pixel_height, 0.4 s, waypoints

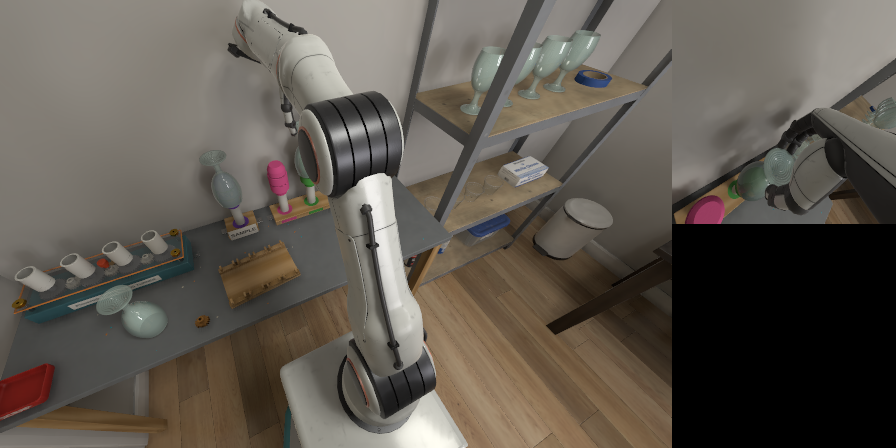R -100 407 751, -1 100 -2, 57 2 82, 68, tips 21 21 176, 34 109 178, 9 111 178, -15 61 80, -31 59 73. Base. Camera 763, 0 76 65, 100 0 0

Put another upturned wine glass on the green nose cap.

R304131326500500500485t501524496i499487498m500488497r500501500l501500500 B500500500
